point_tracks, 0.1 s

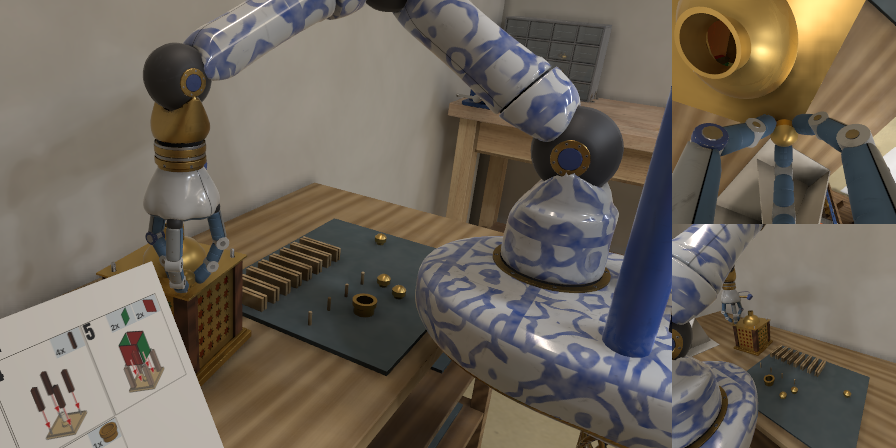R -194 66 771, -7 92 39, 86 25 -44, 19, tips 0 -17 146, 15 9 146, -16 8 146. Base. Camera 542, 6 -92 -39
0: (180.8, 186.3, 0.723)
1: (172.9, 269.8, 0.779)
2: (195.4, 278.5, 0.762)
3: (0.000, -0.017, 0.146)
4: (0.015, 0.009, 0.146)
5: (-0.016, 0.008, 0.146)
base: (0.000, 0.000, 0.000)

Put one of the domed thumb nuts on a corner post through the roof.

0: (180.9, 191.2, 0.726)
1: (177.1, 275.7, 0.778)
2: (191.1, 281.2, 0.768)
3: (0.000, -0.005, 0.140)
4: (-0.001, 0.000, 0.137)
5: (0.000, -0.001, 0.137)
